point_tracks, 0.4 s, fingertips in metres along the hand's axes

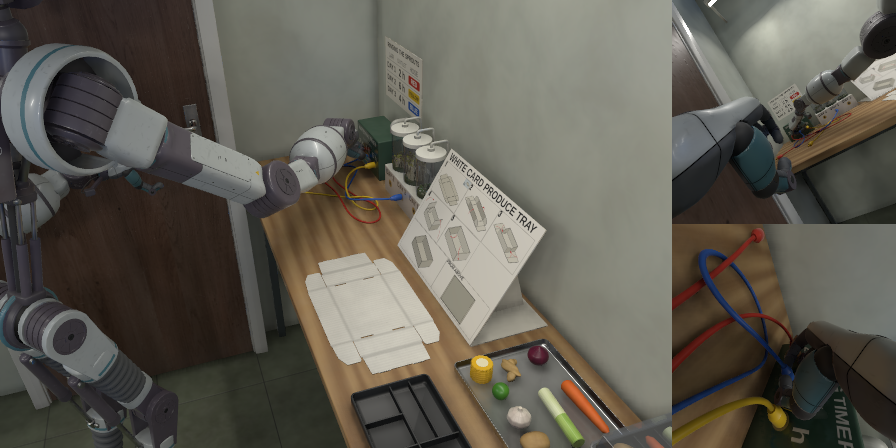R 104 -220 2040, 67 46 58, -34 -51 79, 2, tips 25 43 131, 29 76 134, 9 56 79. L -501 -131 1791, 71 43 56, -62 77 18, 16, tips 24 -32 133, 26 -84 135, 8 -54 93. Base. Camera 1730, -6 -85 -53
0: (342.1, 138.9, 1.970)
1: (366.8, 159.5, 2.031)
2: (364.3, 156.7, 2.049)
3 thumb: (0.025, 0.043, 0.131)
4 index: (0.029, 0.076, 0.134)
5 middle: (0.009, 0.056, 0.079)
10: (130.6, 159.2, 1.724)
11: (163.3, 183.9, 1.794)
12: (170.1, 174.4, 1.788)
13 thumb: (0.024, -0.032, 0.133)
14 index: (0.026, -0.084, 0.135)
15 middle: (0.008, -0.054, 0.093)
base: (0.000, 0.000, 0.000)

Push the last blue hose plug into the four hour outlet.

0: (342.3, 139.7, 1.970)
1: (366.9, 160.1, 2.032)
2: (364.6, 157.6, 2.047)
3 thumb: (0.027, 0.063, 0.121)
4 index: (0.031, 0.054, 0.122)
5 middle: (0.009, 0.056, 0.078)
10: (131.2, 159.3, 1.725)
11: (163.8, 184.0, 1.795)
12: (170.7, 174.6, 1.788)
14 index: (0.026, -0.083, 0.134)
